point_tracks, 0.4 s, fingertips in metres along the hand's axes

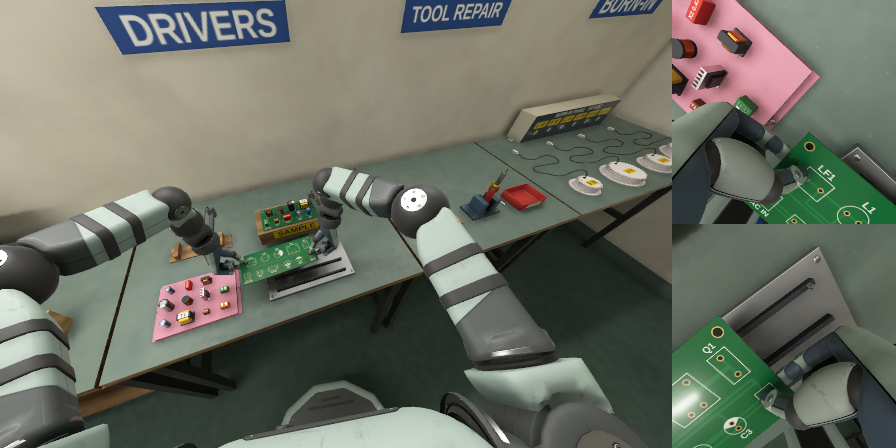R -69 89 679, -67 72 17, 63 44 64, 0, tips 13 33 103, 14 45 105, 5 38 53, -9 36 47. L -271 118 654, 74 31 60, 56 -78 -29, 0, tips 13 -33 104, 14 -47 105, 5 -38 52, -9 -36 47. Base. Camera 651, 0 -66 -76
0: (338.9, 223.8, 0.659)
1: (309.8, 251.0, 0.673)
2: (314.4, 253.4, 0.686)
3 thumb: (0.013, 0.033, 0.103)
4 index: (0.014, 0.045, 0.105)
5 middle: (0.005, 0.038, 0.053)
6 ring: (-0.009, 0.036, 0.047)
10: (196.5, 254.3, 0.582)
11: (243.6, 261.0, 0.651)
12: (240.6, 266.0, 0.657)
13 thumb: (0.013, -0.033, 0.104)
14 index: (0.014, -0.047, 0.105)
15 middle: (0.005, -0.038, 0.052)
16 ring: (-0.009, -0.036, 0.047)
base: (0.000, 0.000, 0.000)

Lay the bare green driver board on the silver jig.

0: (338.8, 224.0, 0.658)
1: (309.7, 251.3, 0.672)
2: (314.3, 253.6, 0.685)
3 thumb: (0.016, 0.042, 0.100)
4 index: (0.015, 0.035, 0.101)
5 middle: (0.005, 0.038, 0.052)
10: (196.6, 254.4, 0.581)
11: (243.7, 261.1, 0.651)
12: (240.6, 266.1, 0.656)
13 thumb: (0.015, -0.043, 0.100)
14 index: (0.015, -0.035, 0.101)
base: (-0.033, -0.054, -0.058)
